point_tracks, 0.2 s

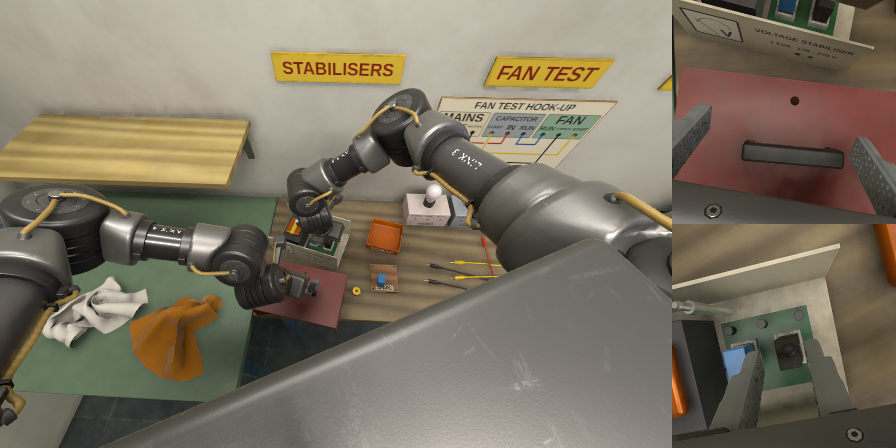R -26 34 819, 11 24 96, 95 27 -17, 33. L -107 137 688, 14 12 98, 95 27 -17, 110. Base. Head -22 56. Camera 792, 0 -55 -83
0: (320.3, 224.6, 0.704)
1: (318.4, 231.5, 0.824)
2: (334.7, 236.3, 0.815)
10: (277.5, 280.4, 0.570)
11: (317.2, 283.6, 0.677)
12: (271.0, 268.4, 0.698)
base: (0.000, 0.000, 0.000)
head: (-0.376, 0.986)

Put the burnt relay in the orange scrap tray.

0: (321.3, 229.3, 0.724)
1: (319.4, 235.3, 0.844)
2: (335.2, 240.0, 0.835)
10: (266.9, 271.9, 0.575)
11: (309.2, 277.4, 0.679)
12: (266.7, 255.7, 0.705)
